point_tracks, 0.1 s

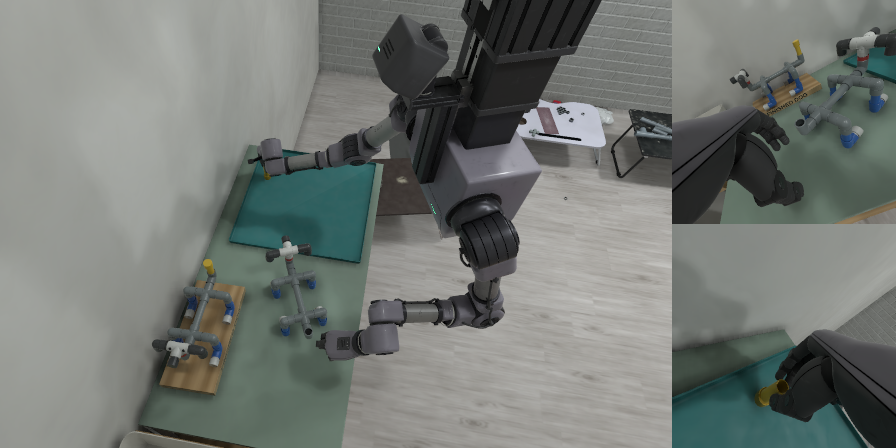R -285 -233 1807, -3 57 82, -35 -78 53, 17, tips 15 27 124, 22 61 125, 5 58 126, -11 40 66, -27 38 59. L 6 347 1286, -4 43 90, 100 9 0, 55, tips 15 -12 124, 24 -82 125, 5 -82 125, -11 -40 66, -27 -38 59. Base. Camera 1428, 3 -57 -82
0: (261.2, 144.1, 1.708)
1: (265.7, 168.6, 1.797)
2: (263.3, 162.1, 1.817)
3: (0.015, 0.027, 0.124)
4: (0.022, 0.061, 0.125)
5: (0.005, 0.058, 0.126)
6: (-0.011, 0.040, 0.066)
7: (-0.027, 0.038, 0.059)
10: (339.1, 334.9, 1.178)
11: (350.2, 344.8, 1.286)
12: (324.3, 342.3, 1.286)
13: (0.015, -0.012, 0.124)
14: (0.024, -0.082, 0.125)
15: (0.005, -0.082, 0.125)
16: (-0.011, -0.040, 0.066)
17: (-0.027, -0.038, 0.059)
base: (0.000, 0.000, 0.000)

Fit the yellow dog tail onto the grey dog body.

0: (261.2, 144.0, 1.708)
1: (265.1, 166.9, 1.801)
2: (263.8, 163.4, 1.812)
3: (0.015, 0.029, 0.124)
4: (0.022, 0.056, 0.125)
5: (0.005, 0.056, 0.125)
7: (-0.027, 0.037, 0.059)
10: (335.6, 334.7, 1.182)
11: (346.5, 342.1, 1.293)
12: (320.7, 339.3, 1.293)
13: (0.014, -0.012, 0.124)
14: (0.024, -0.081, 0.125)
16: (-0.012, -0.040, 0.065)
